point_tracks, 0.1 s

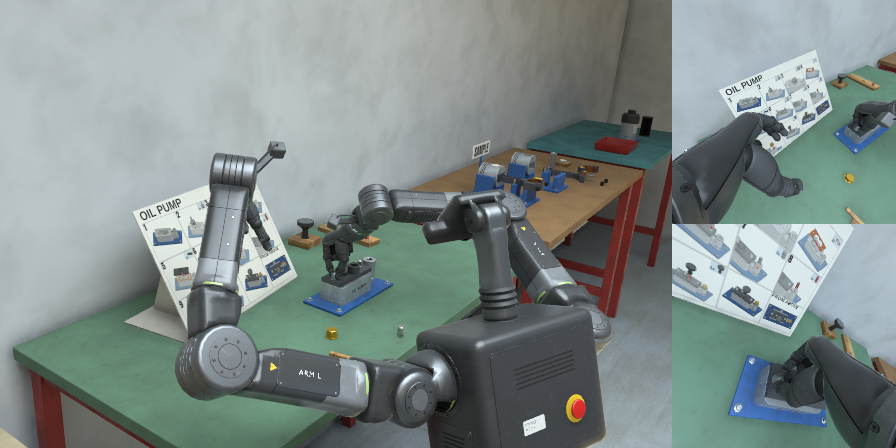R -1 115 1590, -5 94 33, -64 -28 72, 0, tips 16 37 124, 16 58 125, 7 45 63, -10 43 56, -22 42 51. L -158 26 1280, 34 72 60, 66 27 -70, 70, tips 15 -4 125, 24 -89 126, 6 -89 126, -10 -40 66, -22 -39 60. Base. Camera 714, 5 -94 -33
0: (336.9, 224.0, 1.550)
1: (337.1, 273.3, 1.583)
2: (331.7, 270.5, 1.597)
3: (0.016, 0.037, 0.124)
4: (0.016, 0.058, 0.125)
5: (0.007, 0.045, 0.063)
6: (-0.010, 0.043, 0.056)
7: (-0.022, 0.042, 0.051)
10: (224.4, 188.8, 1.208)
11: (265.8, 243.5, 1.249)
12: (238.7, 229.8, 1.312)
13: (0.015, -0.004, 0.125)
14: (0.024, -0.089, 0.126)
15: (0.006, -0.089, 0.126)
16: (-0.010, -0.040, 0.066)
17: (-0.022, -0.039, 0.060)
base: (0.000, 0.000, 0.000)

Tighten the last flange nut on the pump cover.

0: (336.6, 223.5, 1.551)
1: (336.3, 273.0, 1.582)
2: (332.0, 269.9, 1.599)
3: (0.024, 0.078, 0.099)
4: (0.025, 0.018, 0.099)
7: (-0.021, 0.041, 0.051)
10: (224.5, 188.7, 1.208)
11: (265.9, 243.4, 1.249)
12: (238.7, 229.7, 1.312)
16: (-0.010, -0.041, 0.066)
17: (-0.021, -0.039, 0.059)
